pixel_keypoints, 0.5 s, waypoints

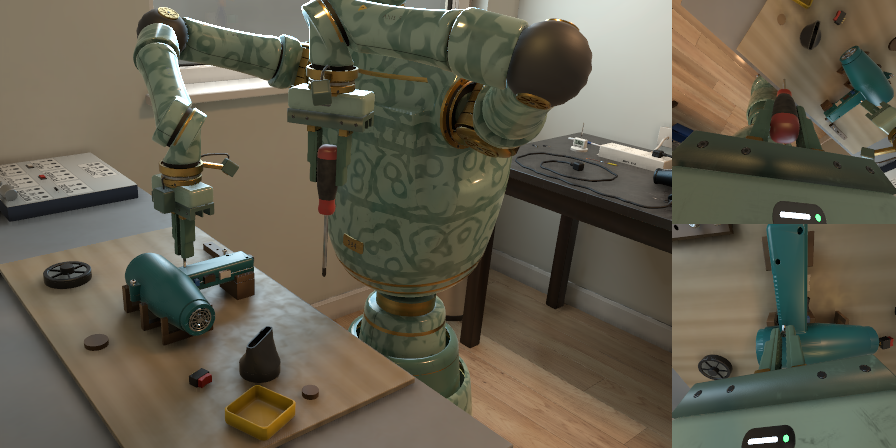R -255 42 1138, -5 93 37, 72 29 -63, 8. L -11 -71 964, -4 93 37, -93 -17 33, 29. Base. Camera 586, 4 -93 -37

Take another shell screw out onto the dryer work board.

R363399578362491574368497577 L496300500485424495498427505
